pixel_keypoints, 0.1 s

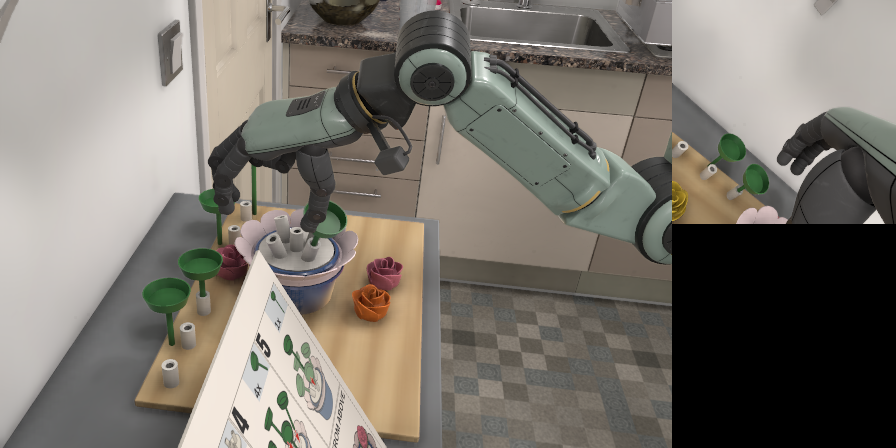R -77 -19 794, -21 70 69, -96 -28 0, 77, tips 20 8 149, 31 104 150, 8 104 150, -13 48 80. Camera 603, 5 -85 -52

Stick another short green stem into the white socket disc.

R400360498435509486352472496t500500500i500500500m500500500r500500499
